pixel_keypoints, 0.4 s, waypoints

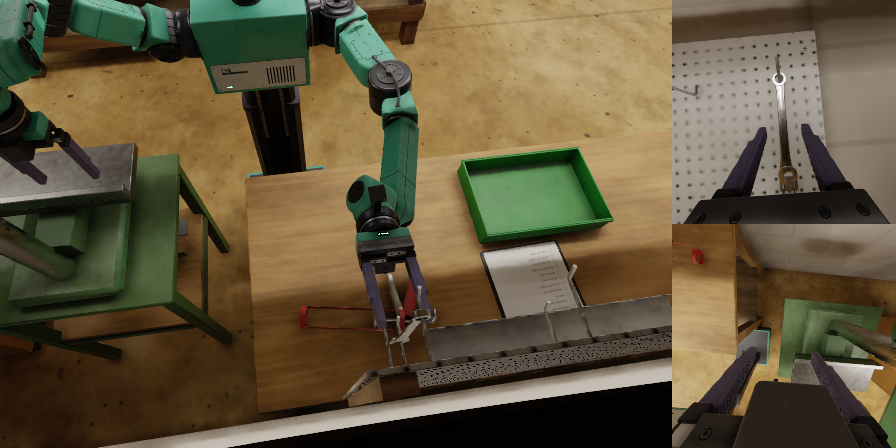R -476 -88 699, -1 43 90, -99 12 -7, 80. L 89 120 521, 14 71 -69, -99 11 -8, 50. Camera 1018, 1 -43 -90

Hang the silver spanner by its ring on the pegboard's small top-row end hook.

R184359500261420500202429500 L543516518537618521588608520
